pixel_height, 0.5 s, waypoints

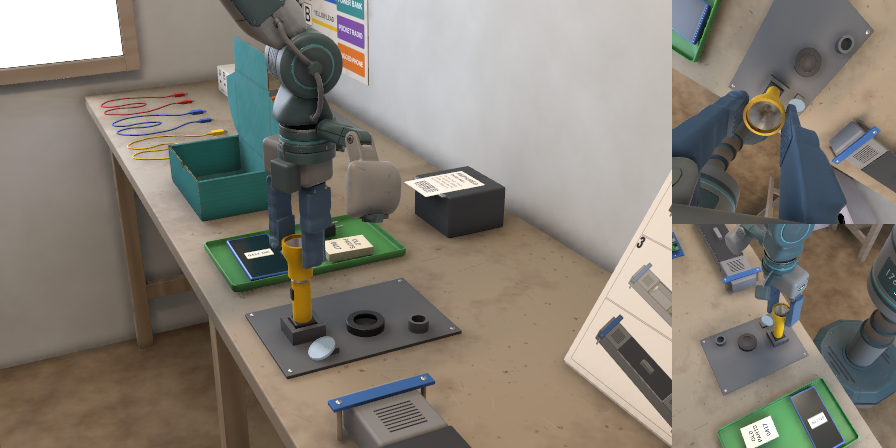R -42 460 940, 0 100 1, 68 0 -73, 44. Camera 590, -1 41 91, 100 2 0

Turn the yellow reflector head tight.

R309254130499512501515
